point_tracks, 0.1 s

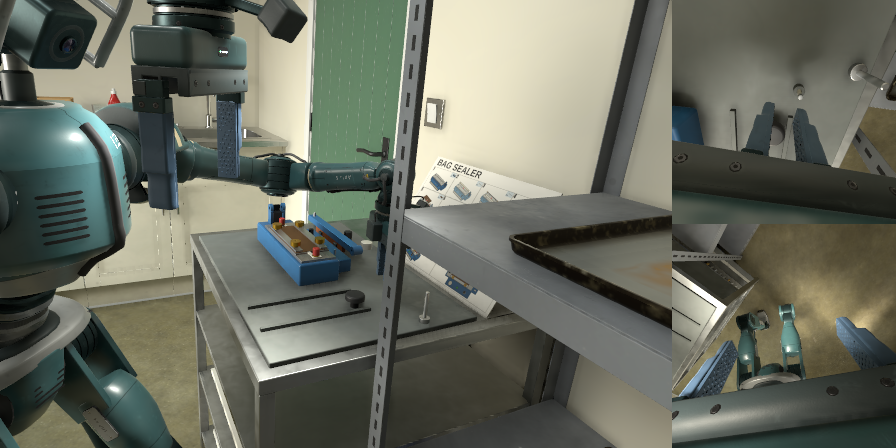R -121 -42 416, -5 95 31, -21 30 -93, 110. L 102 101 970, -6 95 32, 34 32 -89, 23. Base. Camera 481, 5 -95 -31
0: (193.9, 31.8, 0.379)
1: (229.7, 163.5, 0.477)
2: (158.8, 193.8, 0.356)
10: (389.9, 216.6, 0.932)
11: (388.5, 275.7, 0.952)
12: (379.8, 267.2, 0.989)
base: (0.000, 0.000, 0.000)

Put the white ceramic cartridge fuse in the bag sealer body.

0: (193.7, 31.8, 0.379)
1: (229.5, 163.4, 0.477)
2: (158.6, 193.6, 0.356)
10: (397.2, 225.0, 0.923)
11: (396.6, 284.2, 0.943)
12: (386.2, 275.5, 0.980)
